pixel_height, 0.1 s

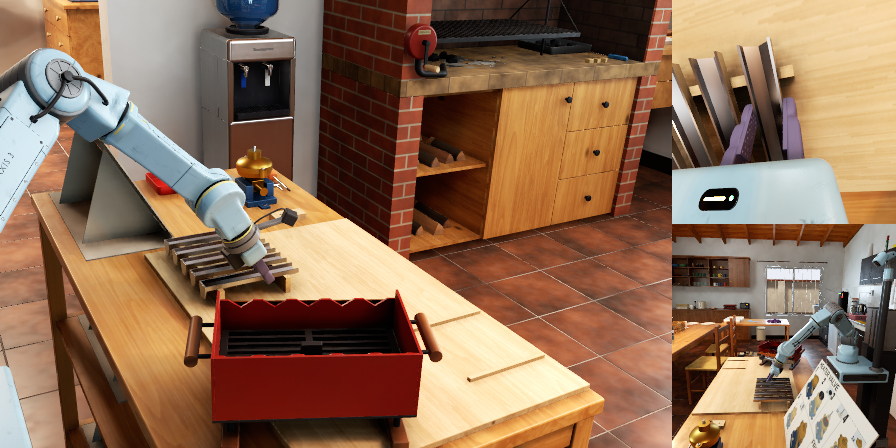R -101 608 1204, 43 86 26, 50 0 -86, 29. Base. Camera 657, 2 38 92, 100 -4 0

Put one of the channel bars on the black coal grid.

R266270058500500500471 B500500500
